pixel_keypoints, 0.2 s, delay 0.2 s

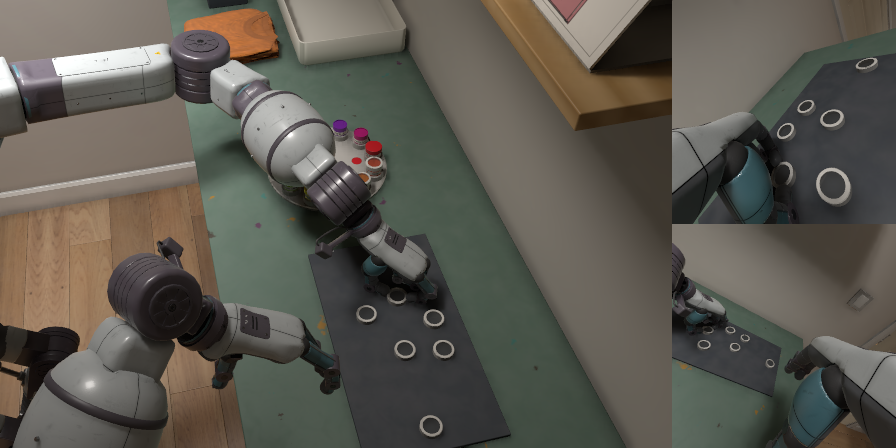R -85 206 970, 0 67 74, 100 -4 4, 119, tips 21 -14 152, 30 130 154, 6 130 155. L 114 135 1334, 2 67 74, -96 -20 20, 15, tips 24 -33 132, 26 -84 134, 9 -54 81. Base. Camera 1088, 0 -67 -74

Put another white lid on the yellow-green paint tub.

R432652501387729501489722501t500500500i500500500 L563544498555603497565607499t501490497i502510497m500498498 B500500500
